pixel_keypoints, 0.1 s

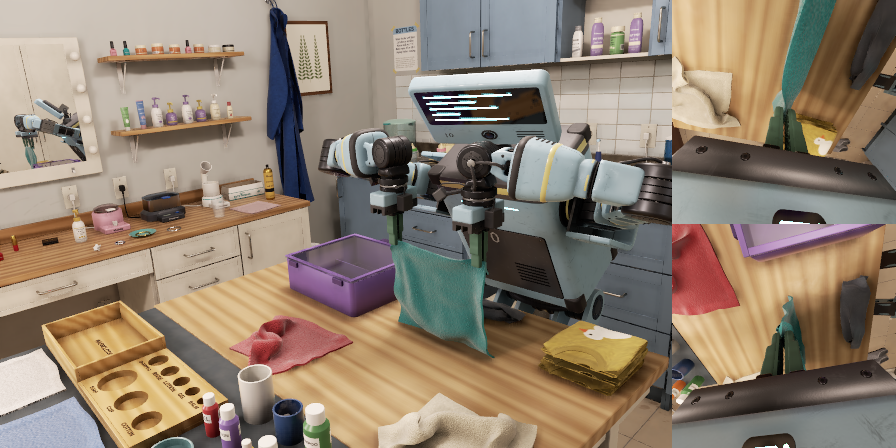R 142 36 1256, 7 96 28, 76 -23 60, 5. L 293 75 1082, 7 96 26, 76 -22 61, 5. Base. Camera 619, -7 -96 -27

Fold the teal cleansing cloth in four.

R551461495551535497556532493 L636483494638565492633569496
